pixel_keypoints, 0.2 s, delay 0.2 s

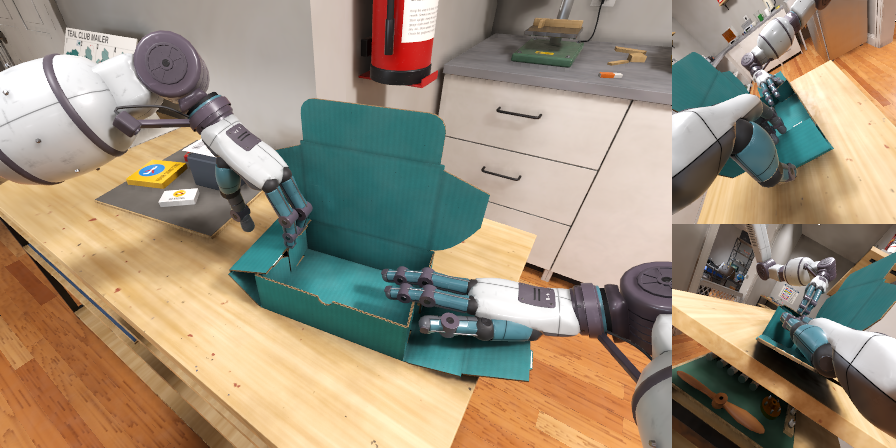R 169 174 522, -44 61 66, -81 -59 0, 35, tips 72 128 92, 38 177 119, 7 190 125. L -112 4 557, 5 79 61, -91 -22 35, 56, tips 21 -24 153, 30 -107 155, 6 -93 154. Base. Camera 441, -3 -79 -62

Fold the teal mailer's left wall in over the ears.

R670624511622691508601670509t500500500i504495506m497492507 L388407547405507528442506501t500506500i500507500m500494500 B500500500
